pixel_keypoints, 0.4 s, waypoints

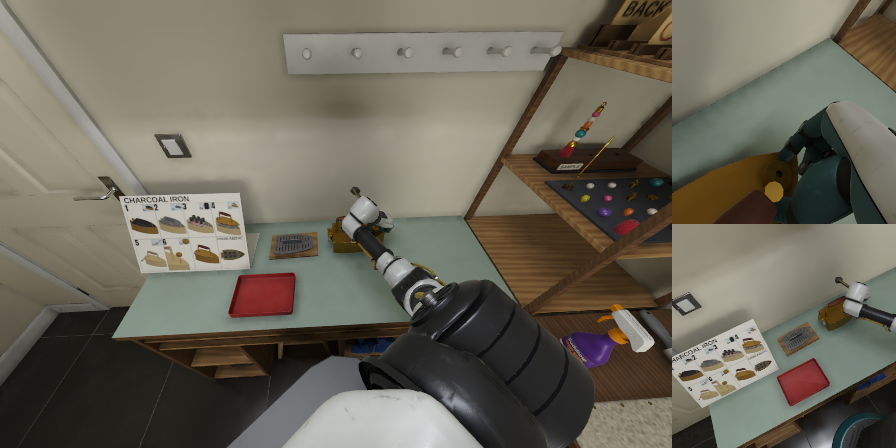R 165 16 921, -9 53 84, 92 -28 28, 18, tips 15 24 124, 15 70 126, 6 43 74, -10 40 66, -21 39 59. Base. Camera 761, 0 -70 -72

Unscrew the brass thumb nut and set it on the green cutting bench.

R547479500536505502542503498t500504500i500494500m500500500r500500500l500500500 B500500500
